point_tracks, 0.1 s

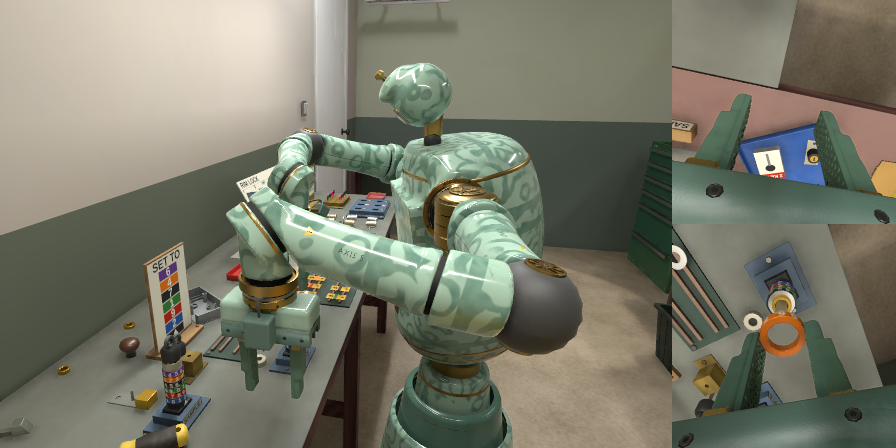R -84 117 877, -1 96 30, 89 14 -42, 32. L -79 202 555, 0 95 31, 97 7 -22, 50. Base. Camera 558, 0 -95 -30
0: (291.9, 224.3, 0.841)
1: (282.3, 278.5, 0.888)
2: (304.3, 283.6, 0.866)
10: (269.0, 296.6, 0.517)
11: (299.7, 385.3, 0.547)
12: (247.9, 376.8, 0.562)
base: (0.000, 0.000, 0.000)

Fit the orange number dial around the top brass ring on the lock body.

0: (290.2, 232.7, 0.844)
1: (282.8, 286.8, 0.888)
2: (300.5, 291.1, 0.871)
10: (269.0, 296.5, 0.518)
11: (299.7, 385.2, 0.547)
12: (247.9, 376.7, 0.563)
